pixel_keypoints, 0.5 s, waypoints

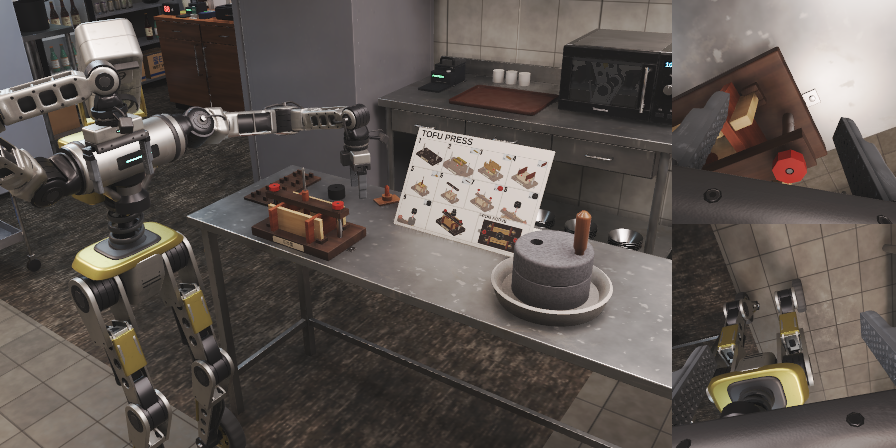R -440 -97 1369, 6 89 45, -64 38 -67, 110. L 64 -102 1860, 5 89 45, 22 43 -88, 80. Base. Camera 1760, -6 -89 -45

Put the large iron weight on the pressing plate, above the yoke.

R278347501315414501263445501 L520384502526454502517435502 B478497640
